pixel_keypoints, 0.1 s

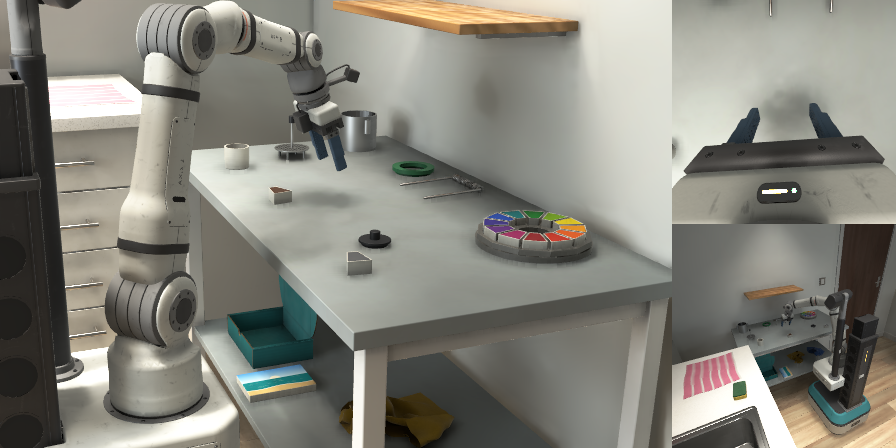R -10 -130 1770, 26 84 47, 45 33 -83, 72. Base. Camera 498, 1 -95 -31

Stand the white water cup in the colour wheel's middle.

R456311522458380523485397530 B500500500
